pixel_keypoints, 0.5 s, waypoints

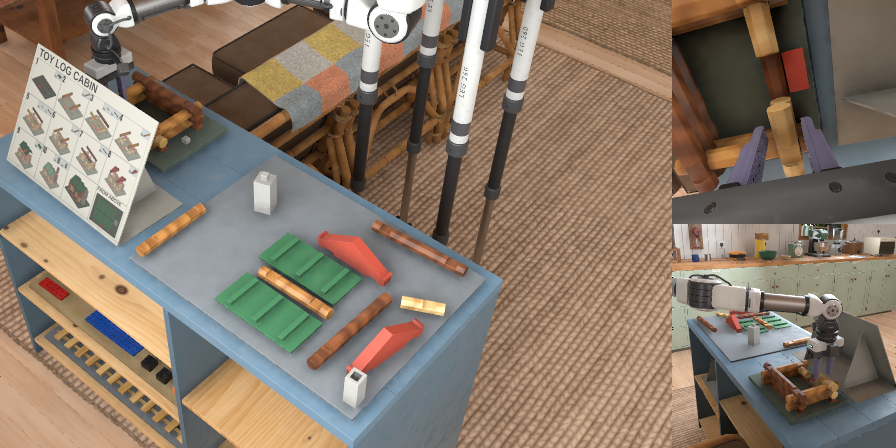R -548 -310 2094, -3 72 69, -63 52 -57, 38. Base. Camera 1360, 5 -71 -70

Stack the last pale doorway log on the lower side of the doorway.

R296255471311310473293326472 B500500500
